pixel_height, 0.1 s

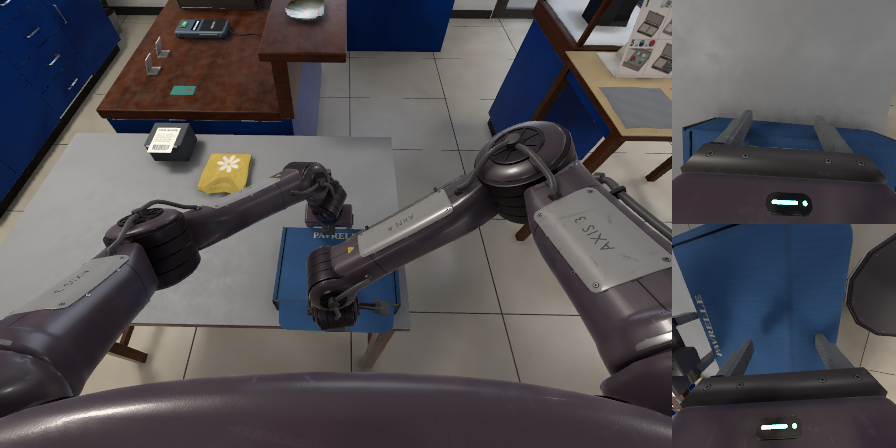R -1 700 247, 0 92 40, 0 40 -92, 89. L -16 727 459, 1 95 30, 100 0 -2, 90. Base. Head 0 57. Camera 792, 0 84 54, 100 0 0

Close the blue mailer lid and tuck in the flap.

R335296089501500500501 L329224064500500500500 B500500500
